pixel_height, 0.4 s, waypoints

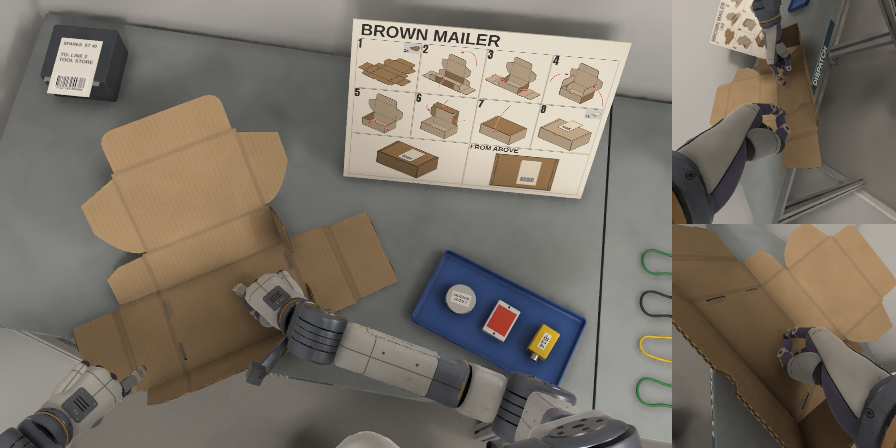R -126 1240 282, -4 100 3, -67 -5 74, 0, tips 32 78 94, 29 113 120, 5 40 64, -10 38 59, -22 37 55. L -362 1142 138, -22 94 25, -72 1 -69, 0, tips 33 -78 95, 29 -110 122, 5 -40 64, -10 -37 59, -22 -37 55. Camera 1245, -1 94 33, 100 1 0

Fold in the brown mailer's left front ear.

R271314000497500495500t501500500i498485505m500500500r500500500l500500500 L100396097501508487500t500500500m500500500r500500500l501500500
